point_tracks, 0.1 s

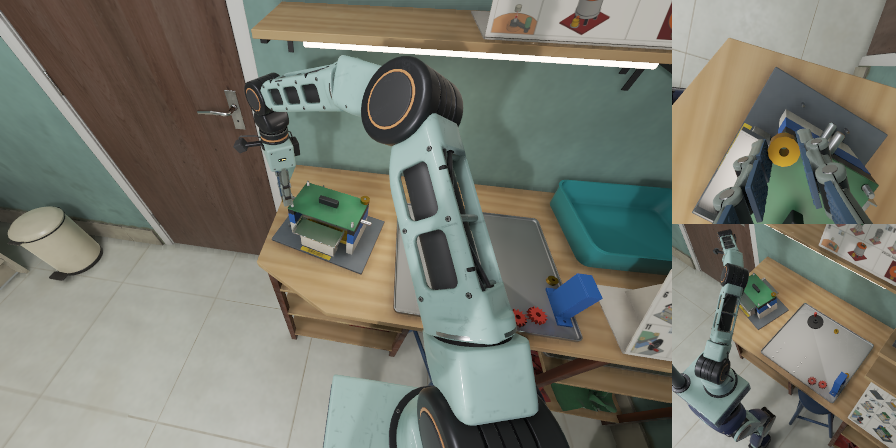R -140 -82 783, 0 64 77, -37 -71 60, 27. Base. Camera 736, 0 -64 -77
0: (278.2, 158.3, 0.691)
1: (287.0, 199.2, 0.769)
2: (282.5, 188.3, 0.797)
base: (0.000, 0.000, 0.000)

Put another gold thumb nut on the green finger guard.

0: (277.4, 158.7, 0.693)
1: (285.7, 198.0, 0.775)
2: (282.0, 189.6, 0.796)
